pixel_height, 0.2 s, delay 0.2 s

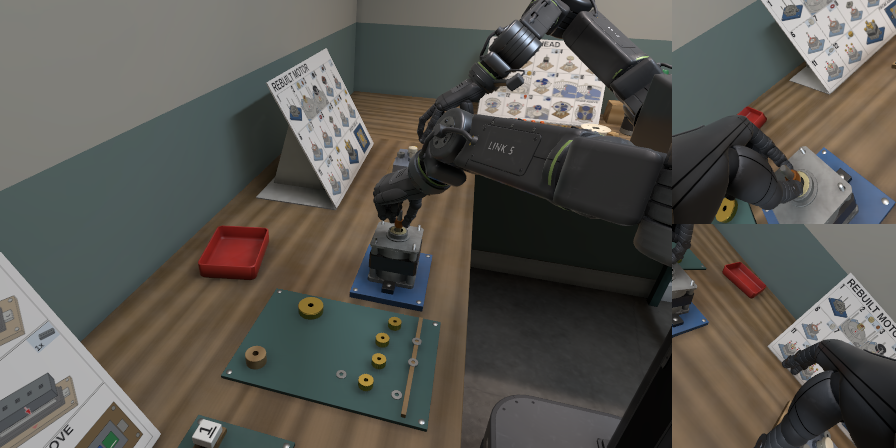R 231 309 862, 0 100 0, -100 0 10, 81, tips 13 -11 103, 20 88 105, 6 90 105, -8 34 56, -18 33 50. L 109 363 628, 12 97 21, 87 0 -50, 3, tips 13 -28 105, 13 -50 105, 6 -37 55, -8 -35 49, -18 -33 45. Base. Camera 482, 1 51 86, 100 -2 0

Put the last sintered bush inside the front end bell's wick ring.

R447138173i500501500m500500500r500500500l500500499 L397221112500500500497t500492497i501507498m500500501r500500500l500499500 B500500500
